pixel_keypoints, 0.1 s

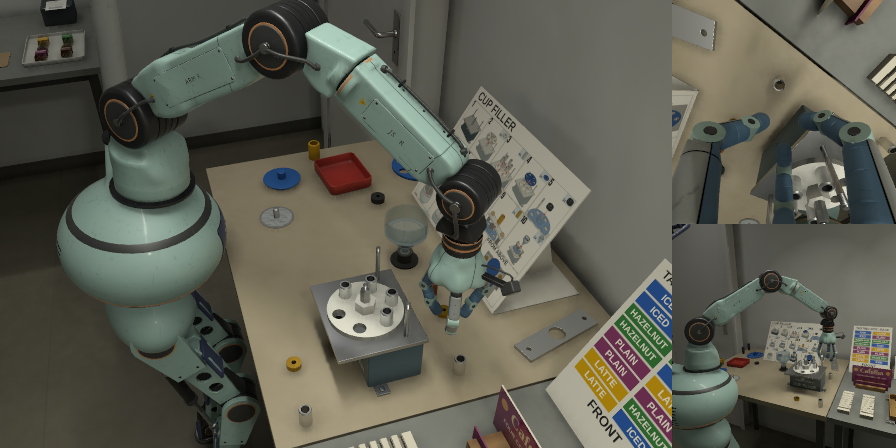R 191 151 1077, 1 78 62, -93 23 -28, 35, tips 0 -25 146, 22 13 147, -22 13 147. Base. Camera 1727, -2 -78 -62

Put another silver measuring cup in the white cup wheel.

R630587520638658518606670519t500500500i500500500m500500500 B500500500
